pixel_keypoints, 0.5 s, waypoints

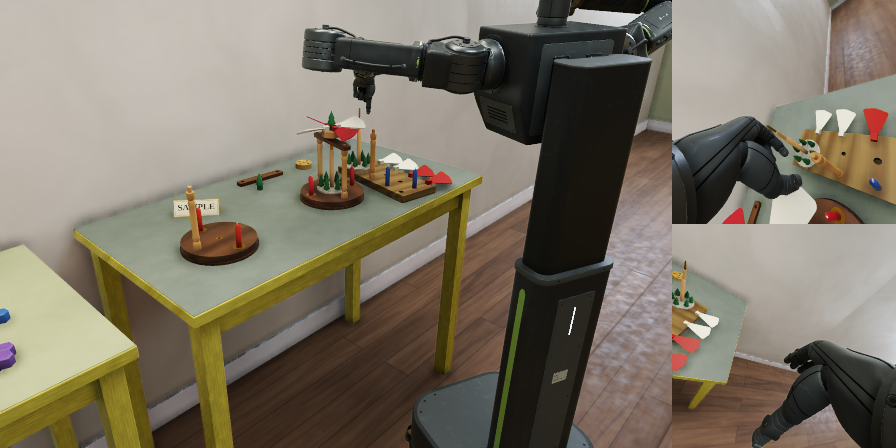R 577 -491 1607, 0 90 44, -30 -42 86, 81, tips 13 -10 103, 18 89 104, 3 90 105, -11 90 102, -24 88 86. L 98 -349 1663, 0 90 43, -5 43 -90, 16, tips 13 -19 104, 13 -60 105, 5 -37 62, -8 -34 56, -18 -33 50. Base. Camera 1521, 0 -90 -44

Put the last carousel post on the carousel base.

R701183500706252500685245500 L538286526536346529537343523t500500500i500500500m501501499r499500499l500500500
